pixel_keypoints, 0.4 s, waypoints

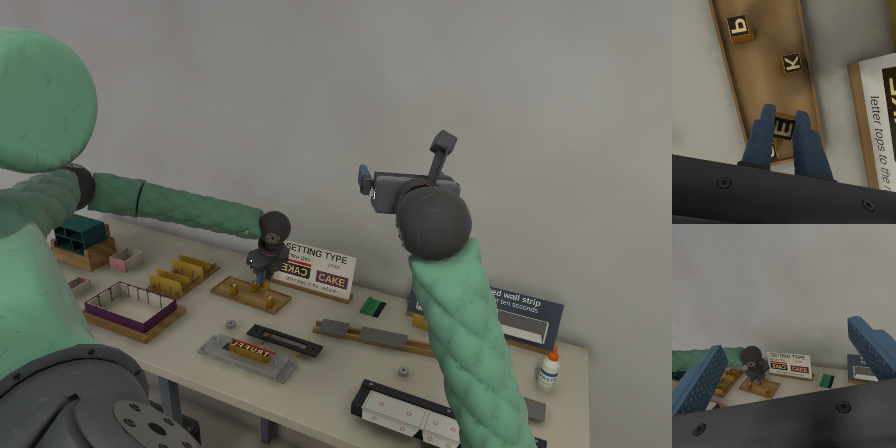R 102 -76 791, -6 -36 93, 99 6 9, 110. L -209 161 1467, -22 73 65, 77 -27 57, 17. Camera 859, 4 -90 -43

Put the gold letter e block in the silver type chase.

R580463499523422499604431499 L416554447420597447414603452
